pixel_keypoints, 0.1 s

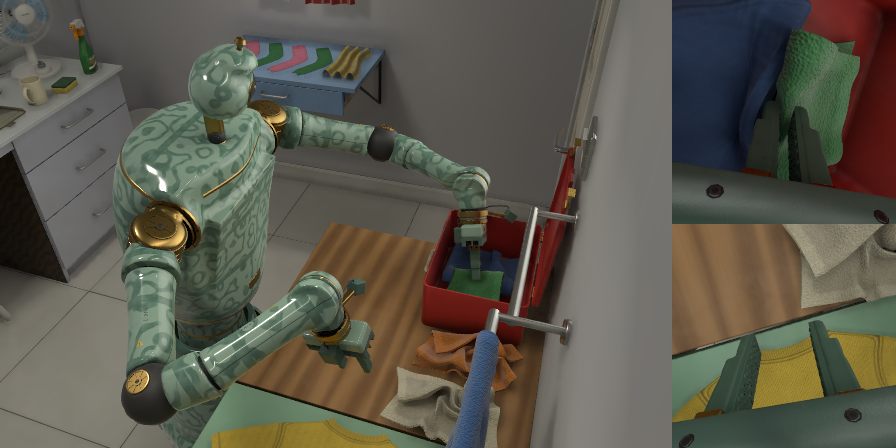R 33 253 1100, 31 64 70, 89 6 -45, 39. L 330 119 1418, 7 100 6, -32 8 -94, 9. Base. Camera 1026, -4 -79 -61

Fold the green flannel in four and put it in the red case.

L636500499638577501638575497 B500500500
